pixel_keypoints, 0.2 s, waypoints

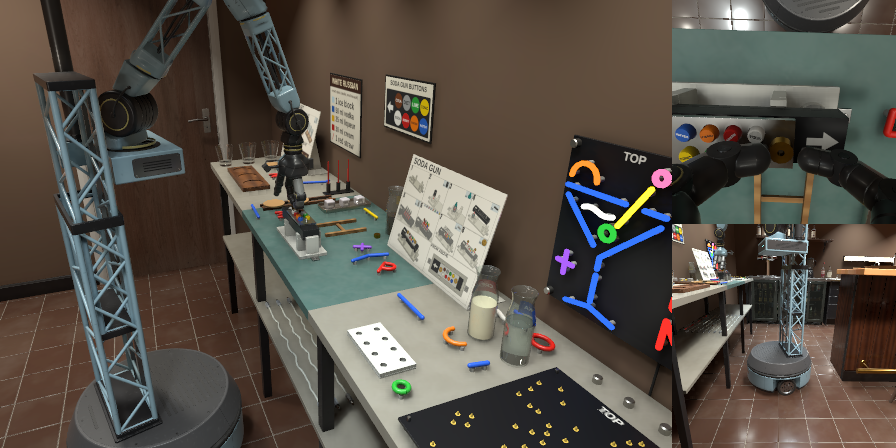R -135 -62 1603, 0 93 37, -36 -35 87, 22, tips 0 -24 158, 30 121 160, 0 22 161, -30 125 157. Base. Camera 1554, 0 -93 -37

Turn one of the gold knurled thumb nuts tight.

R457418499461473505455470494t500500500i500504496m500500500r500500501 B500500500
